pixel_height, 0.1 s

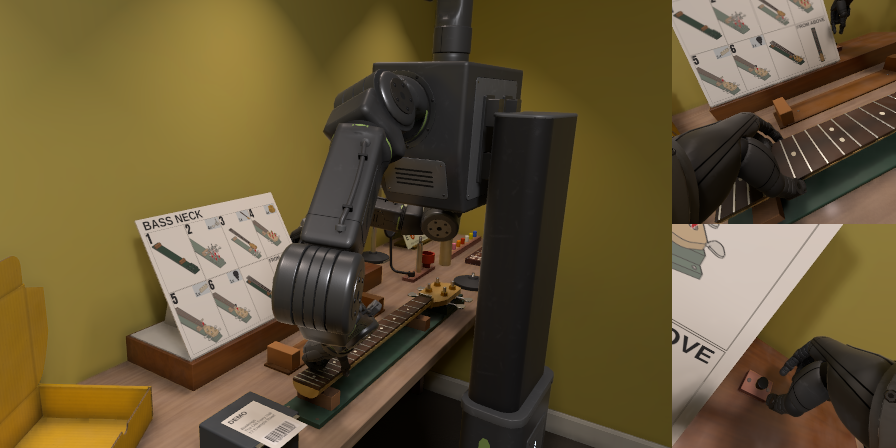R -87 453 1411, 2 100 -1, -72 3 69, 17, tips 13 19 104, 13 60 105, 5 37 63, -8 34 56, -18 33 50. L 5 520 940, 25 90 37, 84 -1 -55, 34, tips 12 -8 105, 13 -71 105, 5 -38 53, -8 -36 47, -18 -35 43. Base. Camera 525, 1 24 97, 100 -3 0

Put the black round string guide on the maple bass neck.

R297265052501500502499t500500500i500500500m499500500r500500500l500500500 L330365005500500500485t501486499i501515499m500500500r500500500l500500500 B500500500
